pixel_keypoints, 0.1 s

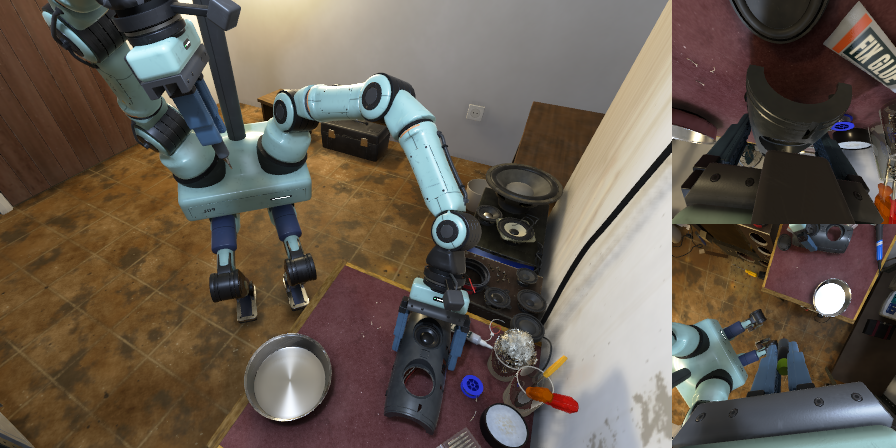R -172 -129 463, 21 67 71, 2 73 -69, 15. L 158 228 606, -20 97 16, 93 24 -27, 88. Camera 624, -1 -74 -67

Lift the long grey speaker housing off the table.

R325221500377353489373365511 L607567457616682450560649459
